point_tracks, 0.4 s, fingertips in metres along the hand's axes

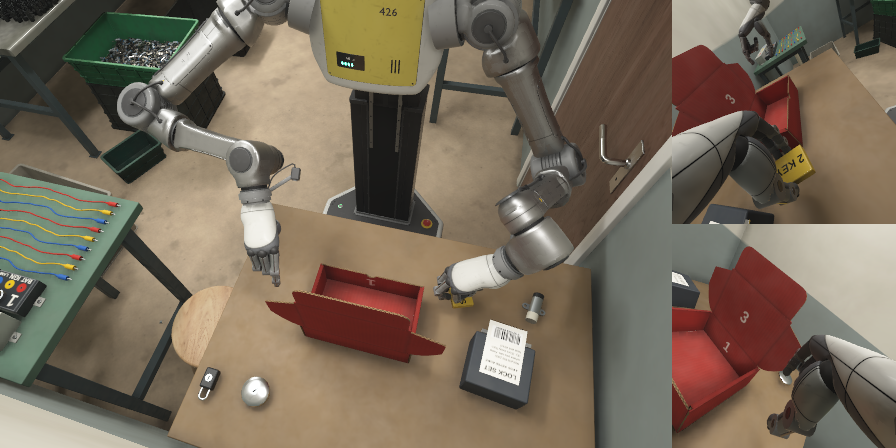R -127 92 895, 10 72 68, 8 68 -73, 40, tips 12 12 134, 16 89 135, 7 47 80, -11 44 71. L 269 145 915, 7 53 85, 99 -13 -1, 39, tips 14 -20 134, 26 -75 135, 7 -76 135, -11 -47 60. Base. Camera 1808, -7 -53 -84
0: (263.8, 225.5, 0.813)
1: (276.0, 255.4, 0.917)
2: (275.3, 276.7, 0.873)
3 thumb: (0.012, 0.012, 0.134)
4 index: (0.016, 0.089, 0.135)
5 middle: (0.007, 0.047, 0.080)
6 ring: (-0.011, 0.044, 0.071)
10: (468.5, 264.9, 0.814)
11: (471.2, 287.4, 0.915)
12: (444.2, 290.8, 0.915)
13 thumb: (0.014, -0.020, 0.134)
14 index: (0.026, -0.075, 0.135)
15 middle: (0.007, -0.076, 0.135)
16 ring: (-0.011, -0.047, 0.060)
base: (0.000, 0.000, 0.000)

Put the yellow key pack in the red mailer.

0: (263.7, 225.3, 0.813)
1: (276.0, 255.3, 0.917)
2: (275.3, 276.6, 0.873)
3 thumb: (0.013, 0.012, 0.134)
10: (453.7, 263.6, 0.795)
11: (453.3, 284.5, 0.900)
12: (435.0, 292.8, 0.893)
13 thumb: (0.014, -0.037, 0.131)
14 index: (0.025, -0.067, 0.134)
15 middle: (0.006, -0.068, 0.132)
